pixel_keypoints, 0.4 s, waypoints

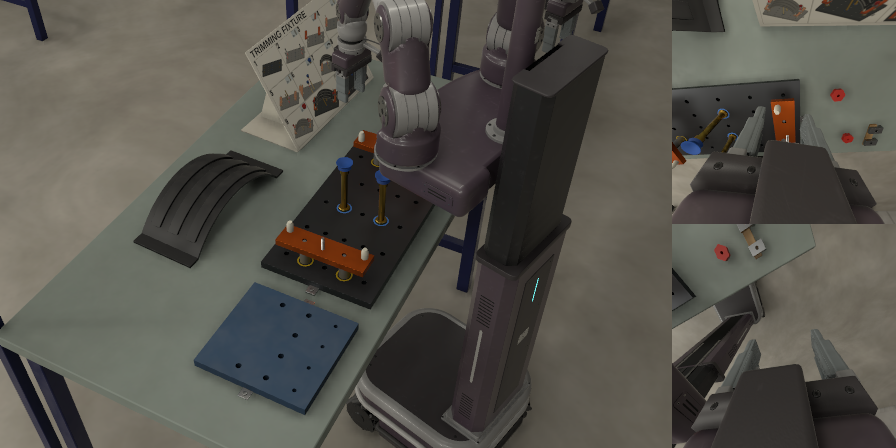R 555 -459 1947, 1 72 69, 67 -52 53, 74. L 39 -333 1944, 0 73 69, 67 -51 54, 52. Base. Camera 1320, 0 -72 -69

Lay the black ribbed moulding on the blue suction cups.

R730162497710239498730217498 L516239497525293498506311498 B499500500
